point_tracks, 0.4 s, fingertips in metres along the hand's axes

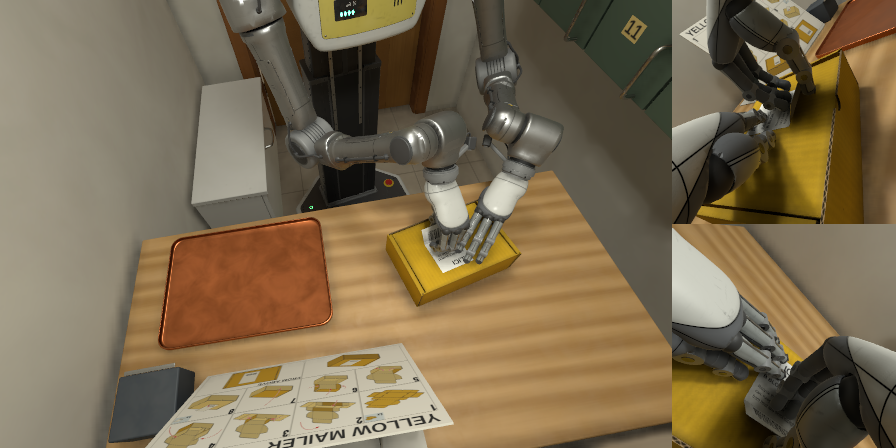R 232 20 740, -5 48 88, 35 83 -43, 24, tips 15 30 134, 25 70 135, 7 71 136, -11 71 131. L 339 9 790, 0 61 79, 56 -66 50, 39, tips 31 -106 99, 29 -155 105, 4 -166 110, -18 -155 106. Base. Camera 751, -7 -52 -85
0: (458.6, 203.4, 0.635)
1: (433.5, 223.8, 0.749)
2: (443.1, 240.3, 0.730)
3 thumb: (0.015, 0.030, 0.134)
4 index: (0.025, 0.070, 0.135)
5 middle: (0.007, 0.071, 0.136)
6 ring: (-0.011, 0.071, 0.131)
10: (495.1, 192.6, 0.695)
11: (480.2, 218.7, 0.805)
12: (471.8, 234.9, 0.776)
13 thumb: (0.031, -0.106, 0.099)
14 index: (0.029, -0.155, 0.105)
15 middle: (0.004, -0.166, 0.110)
16 ring: (-0.018, -0.155, 0.106)
base: (0.000, 0.000, 0.000)

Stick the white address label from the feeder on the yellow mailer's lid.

0: (451.5, 198.9, 0.650)
1: (427.4, 218.8, 0.765)
2: (436.5, 235.1, 0.747)
3 thumb: (0.015, 0.030, 0.135)
4 index: (0.025, 0.071, 0.135)
6 ring: (-0.011, 0.071, 0.132)
10: (492.4, 198.5, 0.706)
11: (480.7, 217.9, 0.822)
12: (469.5, 239.2, 0.790)
13 thumb: (0.025, -0.083, 0.120)
14 index: (0.029, -0.155, 0.104)
15 middle: (0.006, -0.149, 0.126)
16 ring: (-0.019, -0.155, 0.107)
